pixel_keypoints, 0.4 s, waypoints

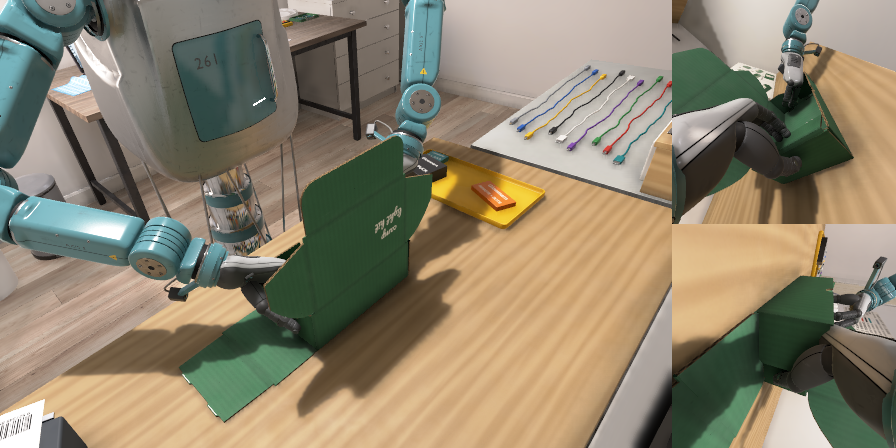R -57 145 661, 60 79 -13, 72 -46 52, 0, tips 11 38 124, 22 50 124, 3 51 125. L 63 14 759, -4 91 42, 52 -34 78, 36, tips 15 -23 124, 21 -72 125, 5 -77 125. Base. Camera 537, -8 -80 -60

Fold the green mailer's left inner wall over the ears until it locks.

R414557514456656510465645510t505519493i498491497m501494497 L540412498541506491530519507t500496500i500504500m500504500
